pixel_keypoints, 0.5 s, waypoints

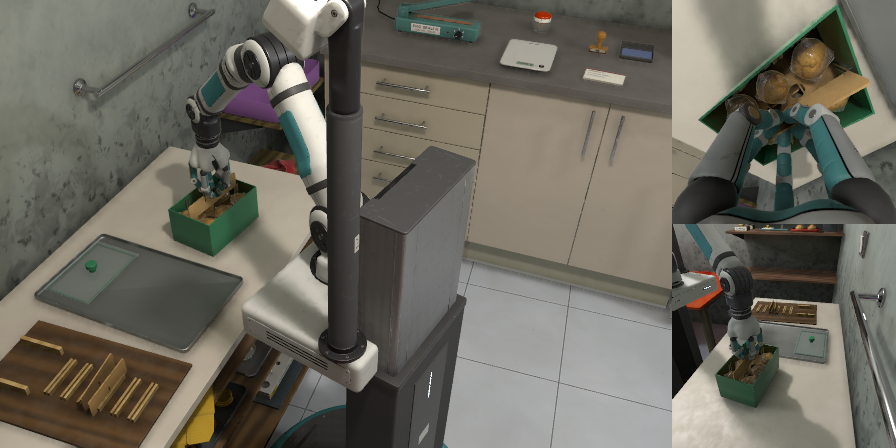R -327 -89 1883, -2 78 63, -86 -33 39, 10, tips 0 -13 145, 13 -6 146, 8 11 146, -7 11 146, -12 -5 146. Base. Camera 1223, 0 -79 -62

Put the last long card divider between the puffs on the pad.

R373400505381457506375454504t500500500i497502498m498497498r502497498l504502498 B500500500
